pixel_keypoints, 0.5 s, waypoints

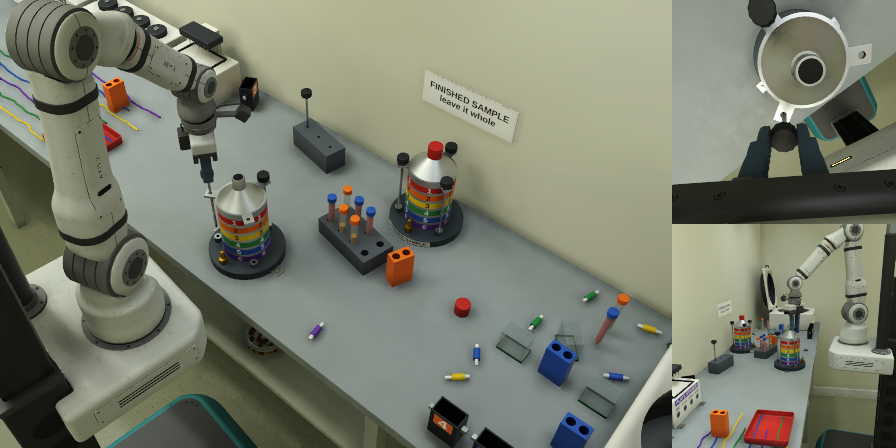R -268 -109 1445, -2 68 73, 24 71 -66, 25. Base. Camera 1203, 0 -69 -72

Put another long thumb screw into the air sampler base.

R365365512372427505373436517 B500500500
